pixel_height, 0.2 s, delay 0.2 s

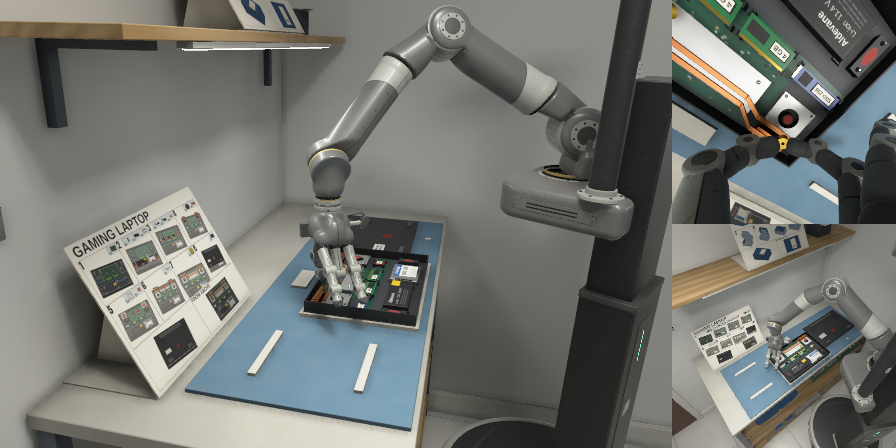R -7 524 1125, 2 100 -5, 40 -6 -92, 7, tips 0 -17 158, 30 118 163, 0 13 161, -30 126 155. Base. Camera 593, 1 32 95, 100 -2 0

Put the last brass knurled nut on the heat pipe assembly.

R341277070500418499493t500510494i500505495m500484491r500499501 B500500500
